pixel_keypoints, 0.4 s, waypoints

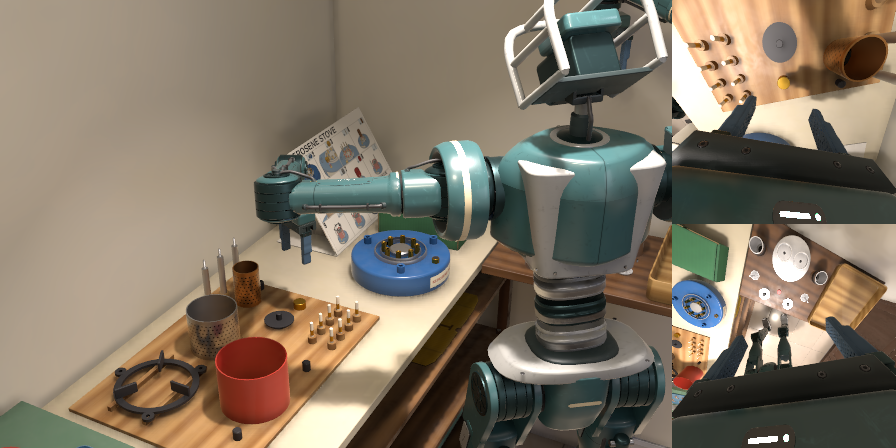R 611 -368 1939, 3 89 46, 99 -8 9, 110. L -93 64 1923, 3 89 45, -59 -35 73, 74. Base. Camera 1101, -3 -89 -46

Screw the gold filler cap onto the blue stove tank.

R765187500 L460522521455579516469598526 B500500500
